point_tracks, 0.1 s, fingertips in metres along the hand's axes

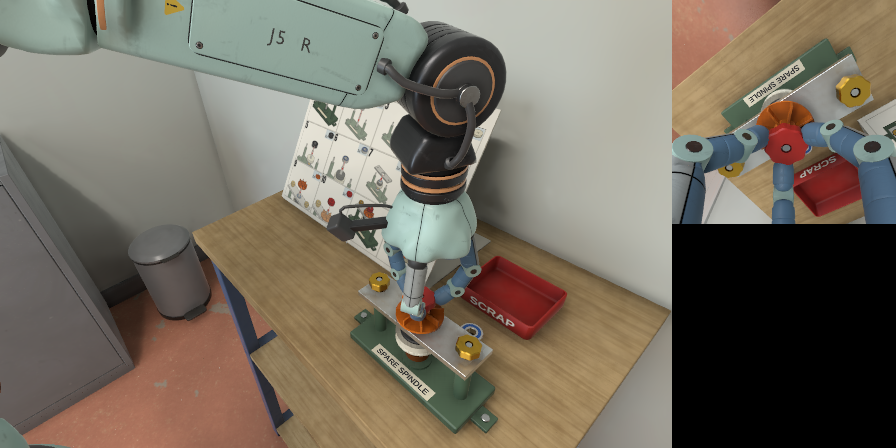R 102 85 462, 8 80 60, 43 -57 70, 28, tips 0 -22 145, 22 12 146, -17 9 145. Base. Camera 486, -9 -80 -59
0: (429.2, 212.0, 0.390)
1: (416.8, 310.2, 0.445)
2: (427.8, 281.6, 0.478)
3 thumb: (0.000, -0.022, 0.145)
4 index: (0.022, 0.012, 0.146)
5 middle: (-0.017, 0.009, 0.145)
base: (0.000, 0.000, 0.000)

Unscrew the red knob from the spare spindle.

0: (426.3, 210.5, 0.391)
1: (423.7, 305.1, 0.449)
2: (416.4, 284.2, 0.475)
3 thumb: (0.000, -0.010, 0.140)
4 index: (0.008, -0.004, 0.137)
5 middle: (-0.004, 0.009, 0.139)
